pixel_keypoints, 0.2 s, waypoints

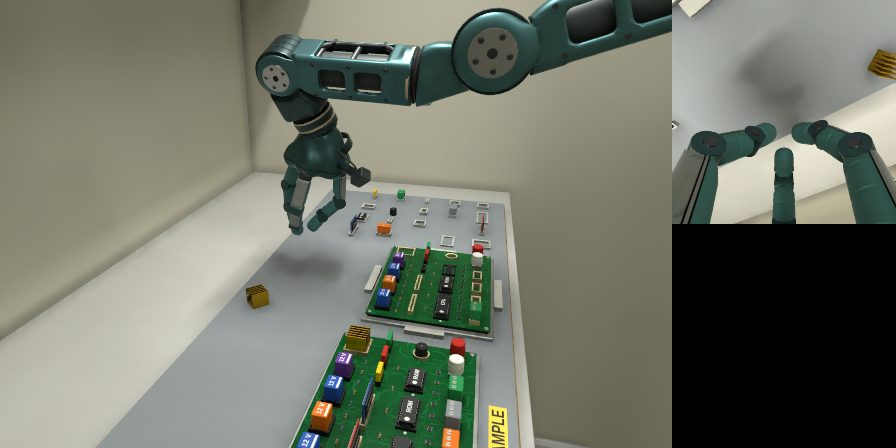R -53 -4 796, -23 86 45, -95 -10 -30, 17, tips 0 -17 152, 15 9 153, -14 8 152. Base. Camera 388, 0 -92 -38

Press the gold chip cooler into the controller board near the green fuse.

R477396484466504480446495493t500500500i500500500m500500500 B500500500
